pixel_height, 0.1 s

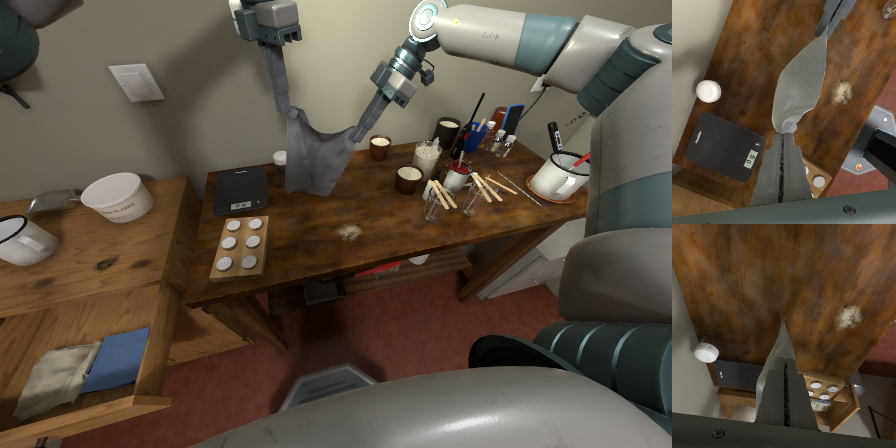R 57 314 563, -52 84 -14, 25 0 -97, 2. L -116 215 512, 4 100 2, 74 -1 -68, 1. Base. Head -14 50. Camera 676, 0 77 63, 100 0 0

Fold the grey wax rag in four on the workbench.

R362127380505500482499 L284112443501522499499 B500500500 E500500
